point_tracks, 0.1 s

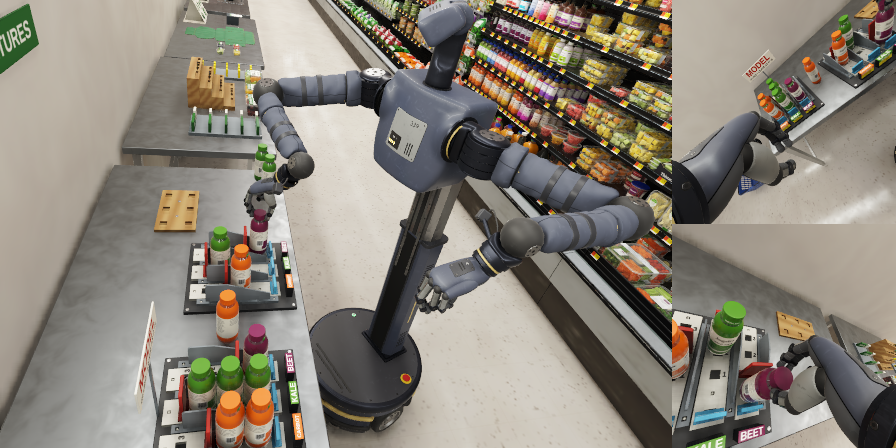R -228 -30 1244, -16 78 60, -93 -32 17, 32, tips 15 22 124, 24 69 125, 6 69 125, -10 43 56, -22 42 51. L 203 167 856, -15 79 59, 98 2 21, 18, tips 15 -30 124, 24 -64 125, 6 -63 125, -10 -41 66, -21 -39 59. Base. Camera 921, 16 -79 -59
0: (261.0, 178.9, 1.172)
1: (266.7, 215.7, 1.240)
2: (251.2, 210.3, 1.248)
3: (0.015, 0.022, 0.124)
4: (0.024, 0.069, 0.125)
5: (0.006, 0.069, 0.125)
6: (-0.010, 0.043, 0.056)
7: (-0.022, 0.042, 0.051)
10: (451.7, 261.1, 0.785)
11: (442.1, 303.9, 0.860)
12: (424.9, 304.3, 0.852)
13: (0.015, -0.030, 0.124)
14: (0.024, -0.064, 0.125)
15: (0.006, -0.063, 0.125)
16: (-0.010, -0.041, 0.066)
17: (-0.021, -0.039, 0.059)
base: (0.000, 0.000, 0.000)

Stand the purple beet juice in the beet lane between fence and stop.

0: (260.8, 180.0, 1.174)
1: (264.2, 215.9, 1.242)
2: (253.0, 212.0, 1.249)
3: (0.018, 0.052, 0.114)
4: (0.022, 0.054, 0.121)
5: (0.006, 0.054, 0.119)
6: (-0.010, 0.042, 0.056)
7: (-0.021, 0.041, 0.052)
10: (451.9, 261.2, 0.785)
11: (442.3, 304.1, 0.860)
12: (425.0, 304.4, 0.852)
17: (-0.021, -0.040, 0.059)
